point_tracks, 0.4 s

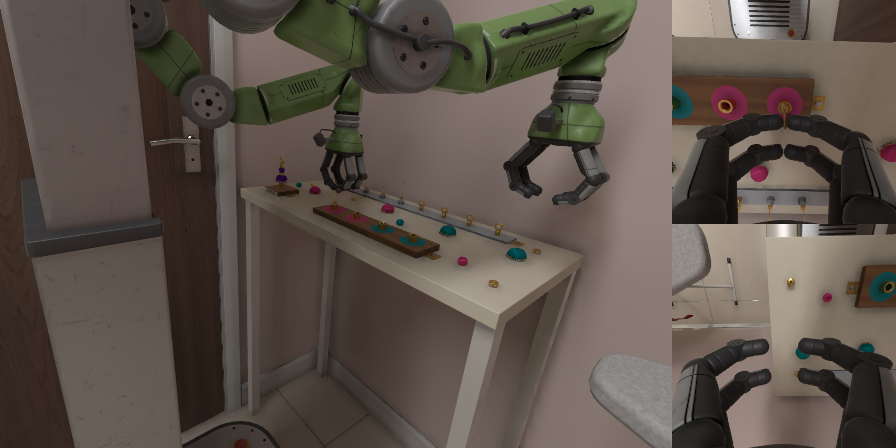R 337 -37 559, -7 94 32, -65 -29 70, 28, tips 18 -22 131, 18 22 130, -18 22 130, -18 -22 130. L 13 -82 851, -7 94 32, -64 -29 71, 2, tips 18 9 131, 18 -9 131, -18 -8 131, -18 8 131. Base. Camera 257, 7 -94 -32
0: (565.8, 122.8, 0.520)
1: (560.9, 203.9, 0.542)
2: (528.8, 196.6, 0.575)
3: (0.018, -0.022, 0.131)
4: (0.018, 0.022, 0.130)
5: (-0.018, 0.022, 0.130)
6: (-0.018, -0.022, 0.130)
10: (344.3, 139.4, 0.813)
11: (337.5, 188.5, 0.859)
12: (343.4, 190.5, 0.844)
13: (0.018, 0.009, 0.131)
14: (0.018, -0.009, 0.131)
15: (-0.018, -0.008, 0.131)
16: (-0.018, 0.008, 0.131)
base: (0.000, 0.000, 0.000)

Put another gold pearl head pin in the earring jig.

0: (565.8, 122.8, 0.520)
1: (560.9, 203.9, 0.542)
2: (528.9, 196.6, 0.576)
3: (0.018, -0.023, 0.131)
10: (346.8, 122.1, 0.808)
11: (338.6, 172.0, 0.858)
12: (347.1, 174.5, 0.835)
13: (0.018, 0.014, 0.131)
14: (0.018, -0.014, 0.131)
15: (-0.018, -0.015, 0.131)
16: (-0.018, 0.015, 0.131)
